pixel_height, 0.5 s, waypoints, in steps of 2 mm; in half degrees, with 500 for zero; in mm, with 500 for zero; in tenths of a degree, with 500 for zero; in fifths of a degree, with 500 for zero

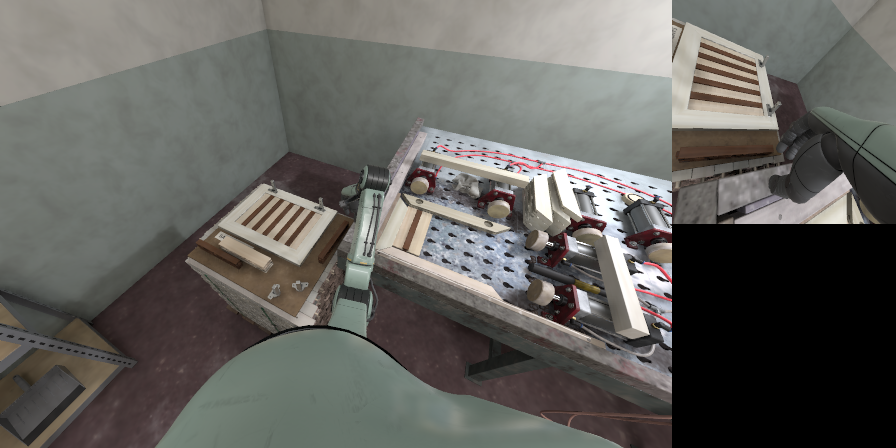R 65 632 575, 10 99 -7, -38 10 92, 38, tips 19 28 148, 31 85 150, 8 85 150, -13 49 80. Base. Head -15 50. Camera 1541, 0 77 64, 100 0 0

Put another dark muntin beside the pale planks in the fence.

R334213456506432504499t500500500i500500500m500500500r500500500 B500500500
